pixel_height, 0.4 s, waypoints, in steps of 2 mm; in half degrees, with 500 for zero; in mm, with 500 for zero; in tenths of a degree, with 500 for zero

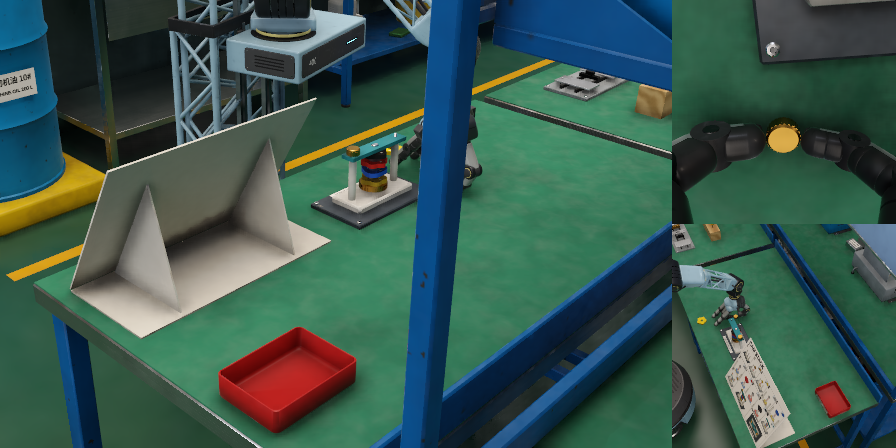R 240 785 1656, -1 100 2, -64 -3 77, 25, tips 0 -26 157, 30 121 161, 0 23 160, -30 121 161. Base. Camera 1640, 1 47 88, 100 -2 0

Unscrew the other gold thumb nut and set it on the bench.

R444165447500533500509t500496501i500503497m500505500r500503497
